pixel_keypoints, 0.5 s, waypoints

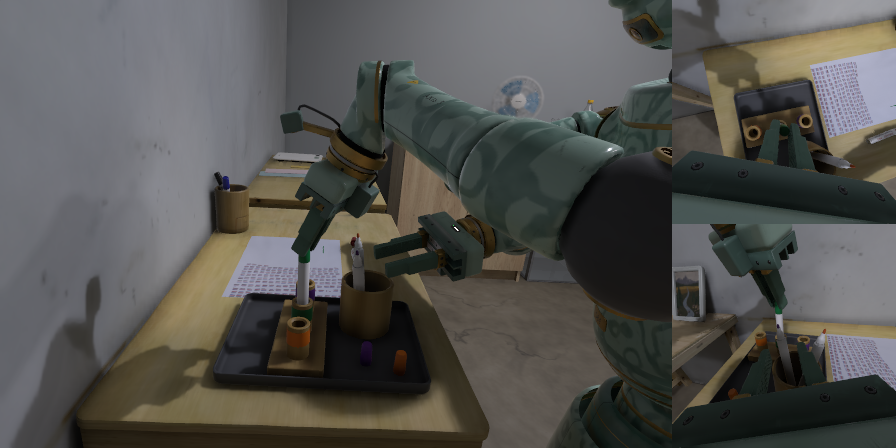R 75 51 599, -96 23 -19, -28 -48 83, 36. L -39 24 546, -45 77 45, 42 -26 87, 14. Base. Camera 358, 6 -95 -32

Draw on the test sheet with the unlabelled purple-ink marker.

R625523500 L511414500478518512460536488 B500500500
